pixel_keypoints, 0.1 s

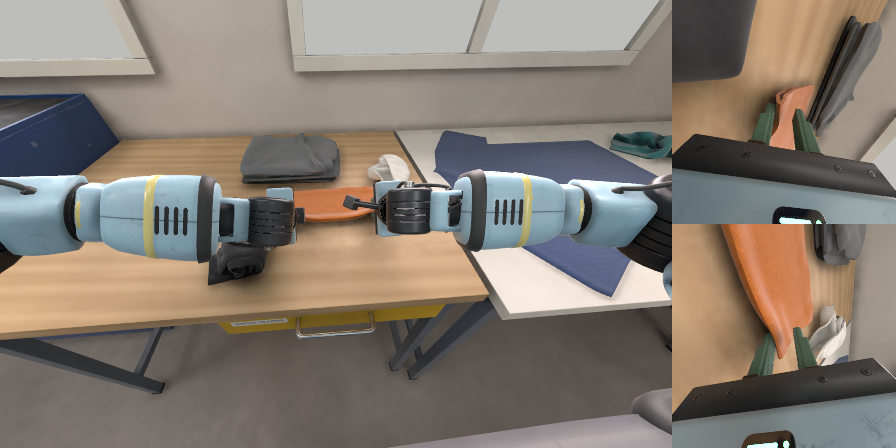R 101 -42 568, -8 -10 99, -7 -99 -10, 26. L -116 -25 555, -7 -10 99, -5 -99 -10, 26. Base. Head -6 46. Camera 1212, 0 -70 -72

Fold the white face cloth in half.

R554477495539489496538461496 L444489495452471496453498496 E500499
